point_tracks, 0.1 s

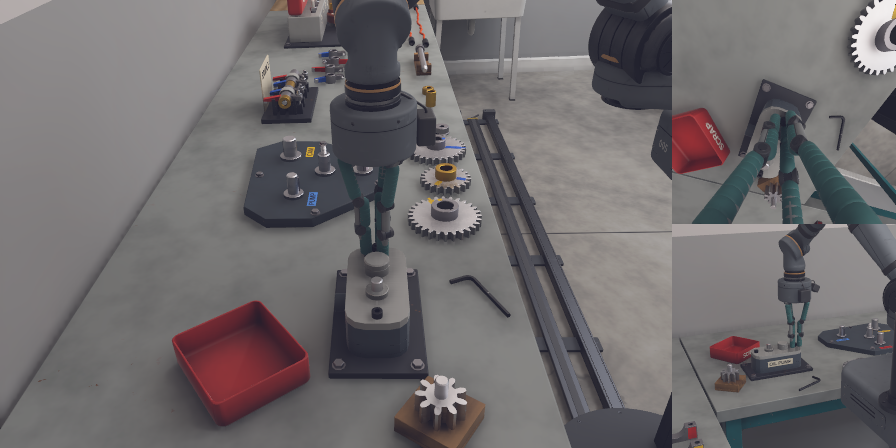R 54 27 775, 6 84 53, 47 -49 73, 12. Camera 520, -5 -84 -54
0: (373.6, 161.7, 0.711)
1: (370.4, 249.5, 0.764)
2: (380.5, 237.1, 0.787)

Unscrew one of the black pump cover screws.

0: (373.7, 162.2, 0.711)
1: (372.7, 247.7, 0.767)
2: (378.6, 239.7, 0.782)
